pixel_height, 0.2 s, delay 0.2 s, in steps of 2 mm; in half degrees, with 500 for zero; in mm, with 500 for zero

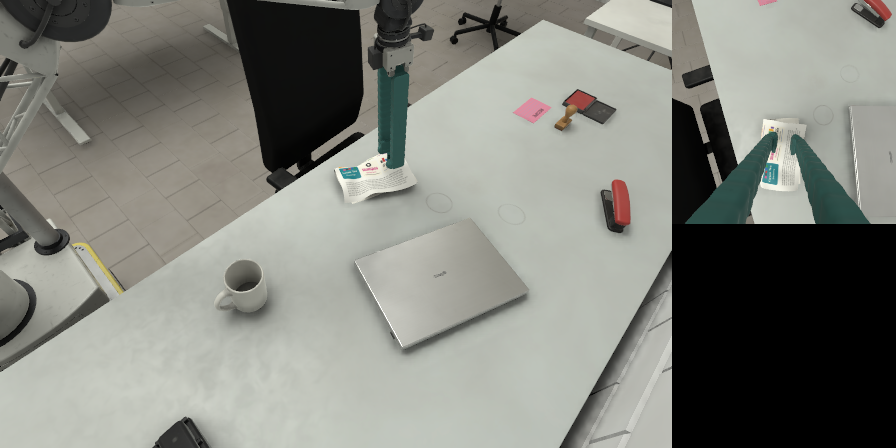R 169 690 771, 13 99 4, 31 -1 -95, 33. Camera 1535, 3 79 61, 100 -4 0

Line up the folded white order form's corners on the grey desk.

R392151421500500502508
